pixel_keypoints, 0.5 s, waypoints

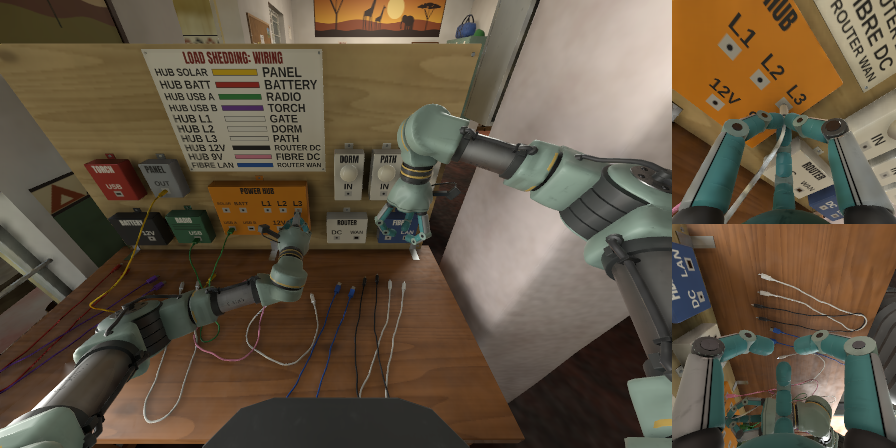R 159 28 541, 0 80 60, -50 52 -70, 26, tips 0 -21 132, 18 10 133, -19 10 132. L -119 -14 692, -4 -61 79, 18 -78 -60, 1, tips 0 9 144, 8 -4 144, -7 -4 144. Base. Head 0 36. Camera 609, 0 -81 -59

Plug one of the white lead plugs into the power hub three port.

R574450500567507505560525496t500500500i500500499m500501501 L456524522461484523461489515t500489495i486508491m514508491 B500501500
